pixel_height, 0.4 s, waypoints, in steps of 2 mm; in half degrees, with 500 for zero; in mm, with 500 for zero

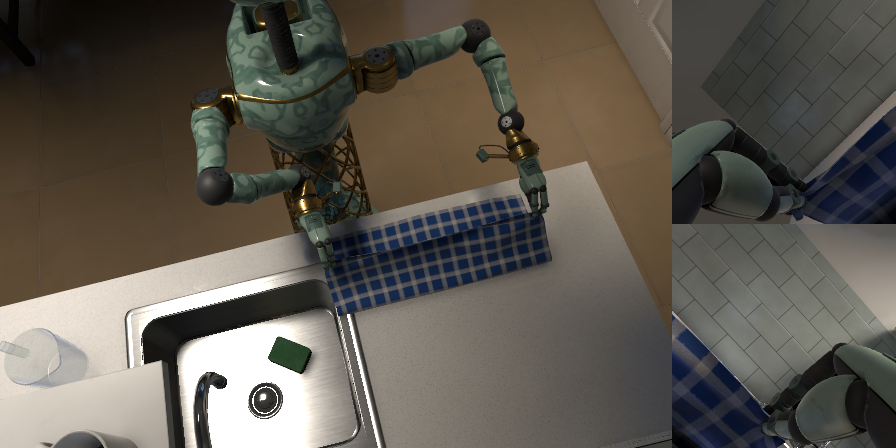R -145 1152 430, 17 78 -61, 21 -63 -75, 0, tips 12 34 105, 18 41 105, 3 40 106. L 303 1153 529, 19 78 -60, -24 63 74, 0, tips 13 -36 105, 18 -42 105, 4 -36 104. Camera 2182, -10 91 41, 99 11 0

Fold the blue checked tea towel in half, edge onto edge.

R329259509506501502500t504533482i498480489m501488493 L533208509505500502500t503471484i497520490m501509494
